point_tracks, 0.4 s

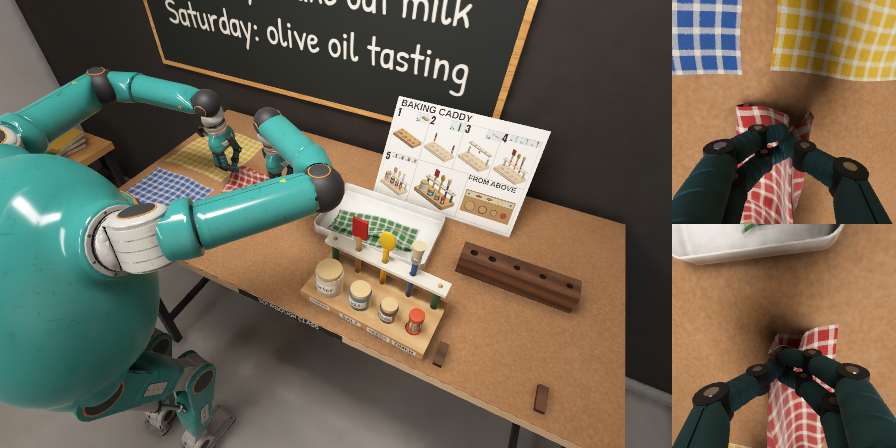R -145 -112 1152, 8 58 81, -46 74 -49, 0, tips 0 -9 143, 12 4 141, -12 0 146. L -318 -178 1220, 9 59 81, 47 -74 48, 0, tips 0 4 142, 12 -4 144, -12 -1 147. Base. Camera 828, 0 -70 -71
0: (276.9, 155.1, 1.055)
1: (287.0, 182.4, 1.157)
2: (283.5, 187.1, 1.147)
3: (0.000, -0.009, 0.143)
4: (0.012, 0.004, 0.141)
5: (-0.012, 0.000, 0.146)
10: (219.6, 135.7, 1.123)
11: (234.1, 163.2, 1.225)
12: (230.3, 167.5, 1.215)
13: (0.000, 0.004, 0.142)
14: (0.012, -0.004, 0.144)
15: (-0.012, -0.001, 0.147)
base: (0.000, 0.000, 0.000)

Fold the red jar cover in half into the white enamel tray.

0: (278.1, 155.7, 1.062)
1: (288.5, 182.2, 1.165)
2: (285.0, 187.0, 1.155)
3: (0.000, 0.011, 0.131)
4: (0.012, -0.001, 0.139)
5: (-0.012, -0.022, 0.133)
10: (221.4, 136.4, 1.129)
11: (236.2, 163.0, 1.232)
12: (232.4, 167.5, 1.222)
13: (0.000, -0.016, 0.130)
14: (0.012, 0.010, 0.136)
15: (-0.012, 0.022, 0.133)
